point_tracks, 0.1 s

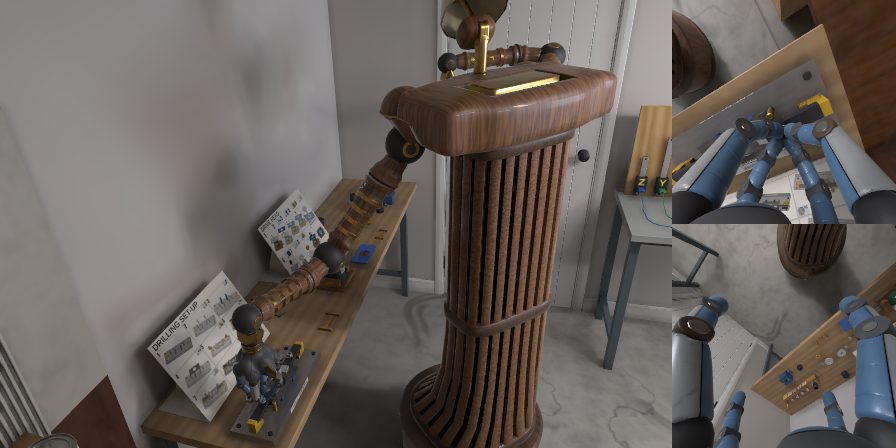R 478 -402 2131, 9 88 46, -94 -8 33, 195, tips 0 -110 179, 109 0 179, 0 109 179, -109 0 179. L -218 507 1466, 8 89 46, -5 46 -89, 7, tips 0 13 177, 13 0 176, -1 -13 176, -13 0 176. Base. Camera 1195, -8 -88 -46
0: (446.2, 102.0, 2.076)
1: (471.6, 130.1, 2.095)
2: (420.9, 129.3, 2.167)
3: (0.000, -0.110, 0.179)
4: (0.109, 0.000, 0.179)
5: (0.000, 0.109, 0.179)
6: (-0.109, 0.000, 0.179)
10: (255.2, 363.5, 1.411)
11: (260.6, 397.6, 1.454)
12: (262.2, 390.6, 1.477)
13: (0.000, 0.013, 0.177)
14: (0.013, 0.000, 0.176)
15: (-0.001, -0.013, 0.176)
16: (-0.013, 0.000, 0.176)
base: (0.000, 0.000, 0.000)

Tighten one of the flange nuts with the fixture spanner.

0: (446.1, 101.9, 2.076)
1: (471.5, 130.1, 2.095)
2: (420.8, 129.3, 2.167)
10: (255.3, 363.9, 1.411)
11: (261.3, 400.0, 1.447)
12: (261.8, 389.1, 1.485)
13: (0.000, 0.021, 0.179)
14: (0.022, 0.000, 0.179)
15: (0.000, -0.022, 0.179)
16: (-0.022, 0.000, 0.179)
